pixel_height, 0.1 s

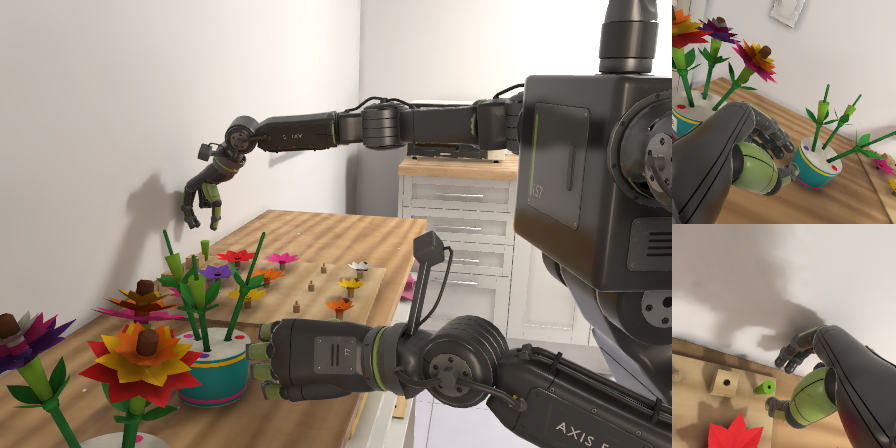R -284 324 1345, 2 100 0, -88 2 48, 36, tips 15 21 124, 24 73 125, 7 73 126, -9 40 66, -22 39 59. L -52 289 644, -36 40 84, 93 16 32, 11, tips 15 -34 124, 21 -60 125, 4 -60 125, -12 -60 122, -28 -62 109. Base. Camera 419, 0 23 97, 100 -1 0

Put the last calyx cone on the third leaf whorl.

R203227082500503501501t500500500i500501500m500501500r500500500l500500500 L284342130500500500499t500500500i500500500m500500500r500500500l500500500 B500500500
